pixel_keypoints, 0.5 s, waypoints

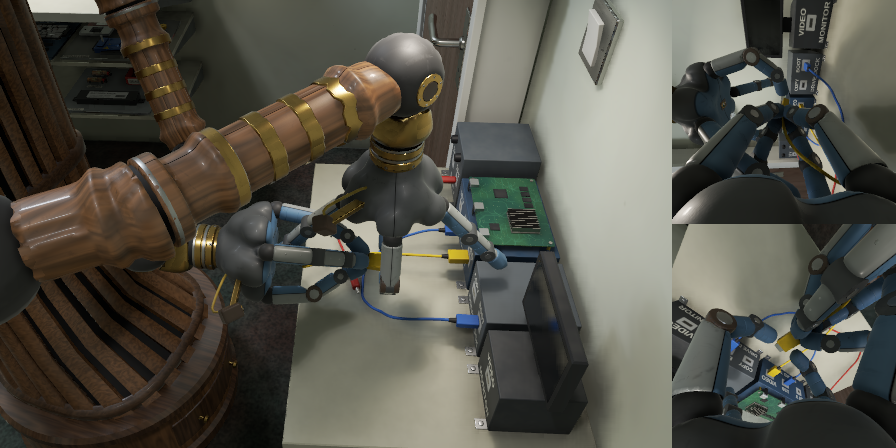R 68 55 780, 0 72 69, 5 -69 72, 33, tips 0 -26 163, 142 0 161, 0 26 162, -145 0 158. L 24 48 777, 100 9 0, -9 99 -5, 3, tips 0 10 179, 11 1 180, 1 -13 181, -10 -1 180. Camera 679, 0 -72 -69

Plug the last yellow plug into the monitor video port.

R565404443558541446557493453t500500500i505499497m500500500r499500499 L428540500517562500517542500t500488493i481499488m499520488r519501488
